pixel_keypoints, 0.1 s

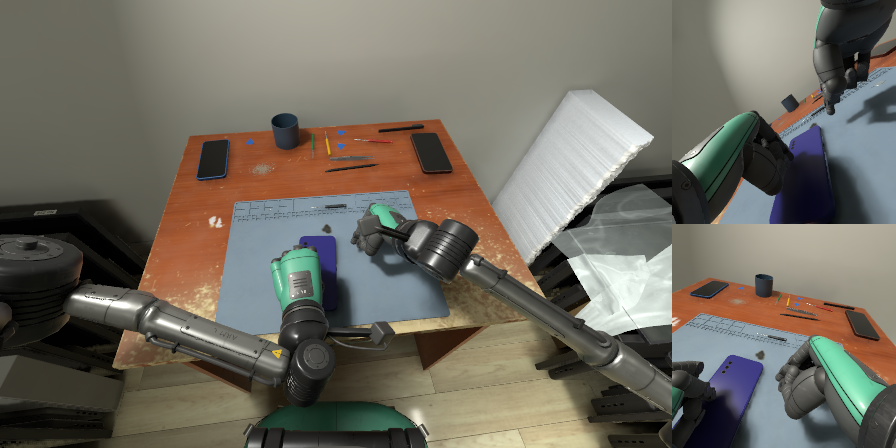R 40 32 553, -47 46 75, 4 -84 54, 0, tips 21 44 80, 17 47 124, 6 43 74, -10 40 66, -22 39 60. L -54 76 528, -11 2 99, 15 99 -1, 0, tips 21 -44 80, 19 -40 121, 6 -44 74, -10 -40 67, -22 -39 60. Base. Head 0 44. Camera 1258, 0 -60 -80

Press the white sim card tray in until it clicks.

R581458437537515446537502448t500500500i500501501m500500500r500500501l500500501 L451561450456557461454540461t500500500i499497501m500500501r500500500l500500501 B500500500 E500500
